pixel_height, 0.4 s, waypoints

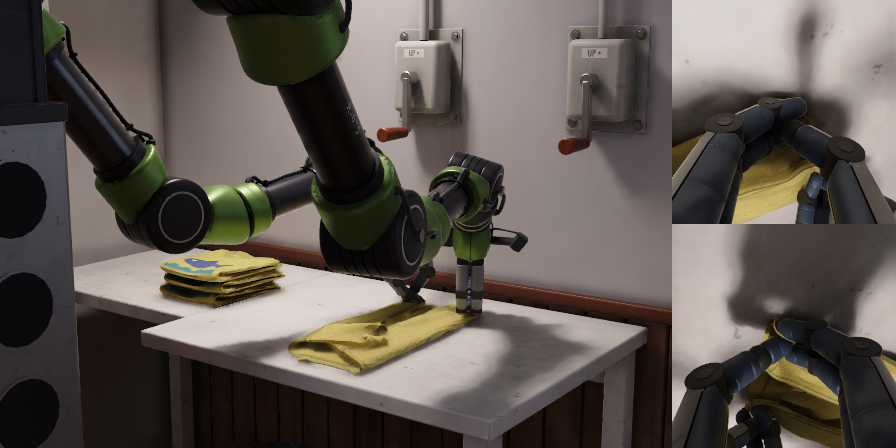R 206 414 1498, 0 99 11, -16 11 -98, 0, tips 0 -2 140, 12 4 143, -12 6 144. L 120 412 1553, 11 99 2, 92 -11 38, 0, tips 0 -8 139, 12 8 141, -12 5 142. Base. Camera 431, 0 18 98, 100 1 0

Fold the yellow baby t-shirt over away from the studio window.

R469304020500500500519t500482506i500515504m500513503 L411291028500500500505t500521507i500480505m500482504 B500500500
